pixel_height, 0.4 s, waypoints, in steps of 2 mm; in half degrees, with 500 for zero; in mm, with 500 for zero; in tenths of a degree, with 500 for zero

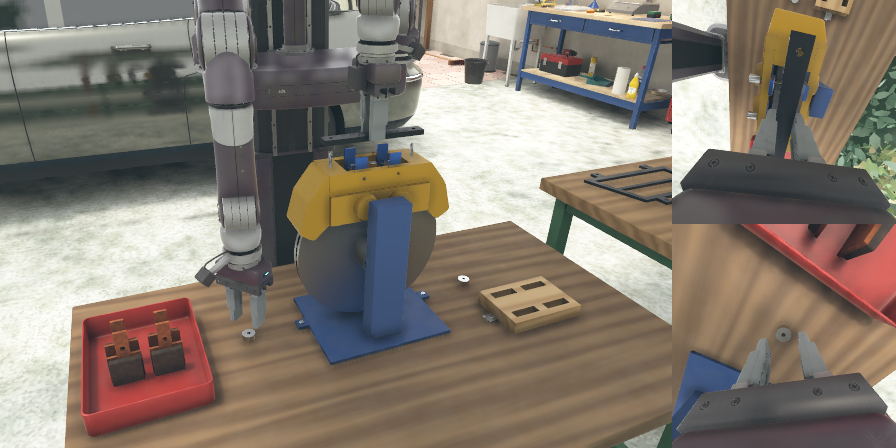R -161 621 817, 0 100 -1, -90 1 44, 40. L 70 283 914, 0 100 -1, 38 -1 -92, 23. Base. Camera 1377, 1 46 89, 100 -1 0

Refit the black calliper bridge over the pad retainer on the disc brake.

R246315378500500499500 L372133544500501499477 B501500500
